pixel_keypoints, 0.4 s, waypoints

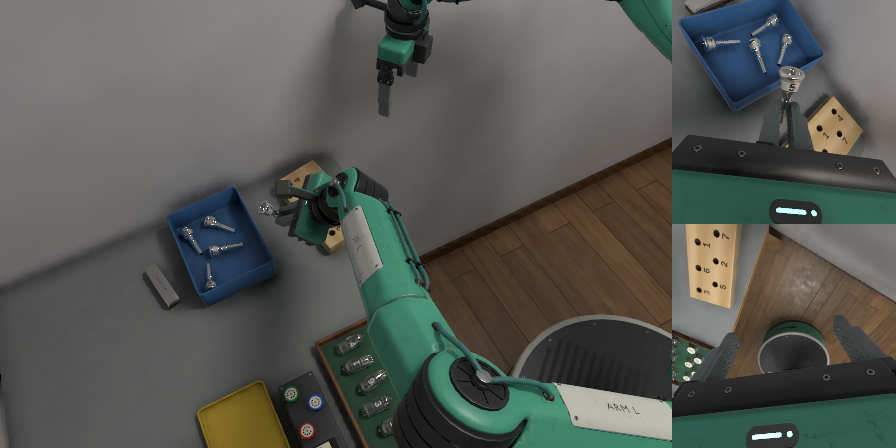R 113 -242 964, 1 59 81, 46 -72 52, 110. L -92 -13 962, -60 12 79, 25 -91 33, 10. Camera 921, -7 -53 -84

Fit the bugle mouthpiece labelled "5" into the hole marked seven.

R537248483517360483542316475 L505483505465474502460488505
